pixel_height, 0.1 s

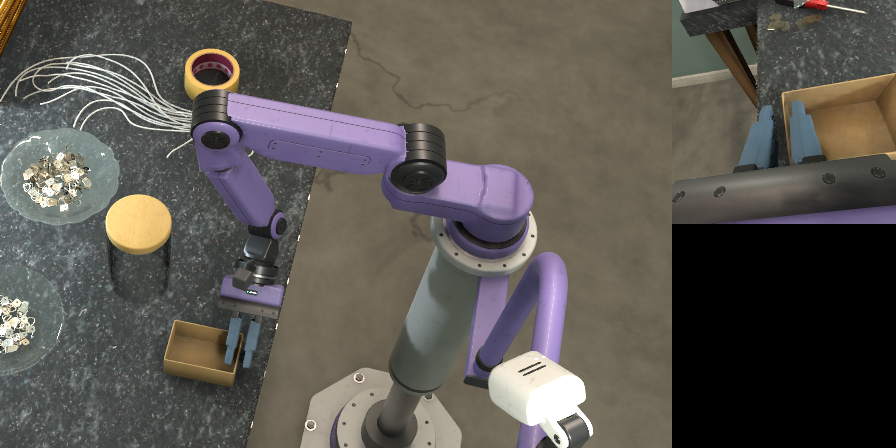R 67 1612 756, -13 57 -81, -99 0 16, 18. Camera 1659, 12 84 53, 99 -14 0

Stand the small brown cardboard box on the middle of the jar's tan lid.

R238357048500500500489
